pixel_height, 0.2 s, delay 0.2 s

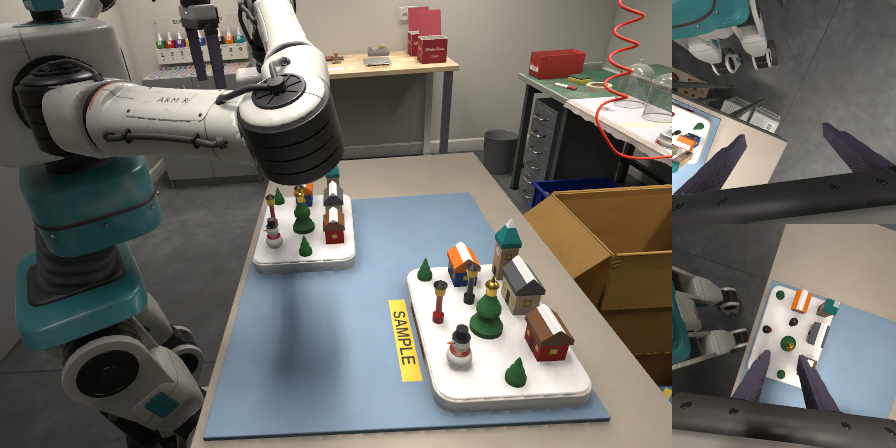R -102 286 713, -3 99 16, 98 0 18, 46. L -325 209 1092, 0 100 0, -55 0 83, 128. Base. Camera 473, -3 51 86, 100 6 0

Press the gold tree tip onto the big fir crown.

R269159203482500497562 L210078264 B500500500
